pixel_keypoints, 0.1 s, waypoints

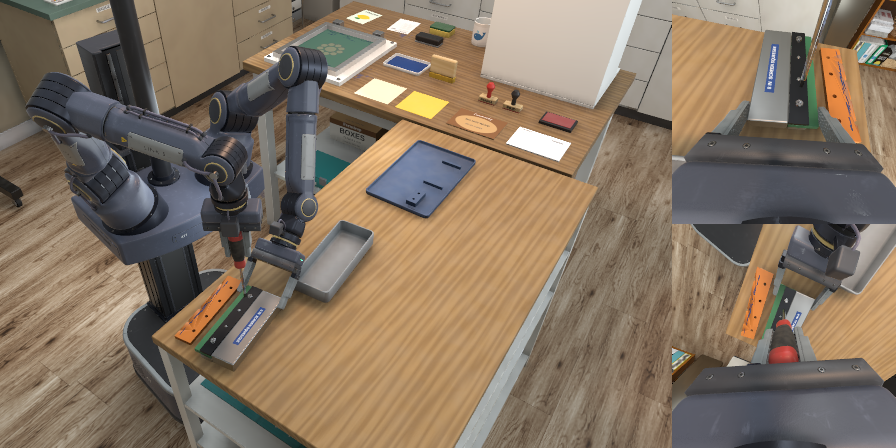R -200 53 1157, -1 74 67, 100 1 0, 29. L -168 162 1284, -37 91 -17, -89 -30 33, 96. Camera 996, 1 -75 -66

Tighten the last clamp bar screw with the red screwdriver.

R383484472388556469395547480 L446533501406593499446617501
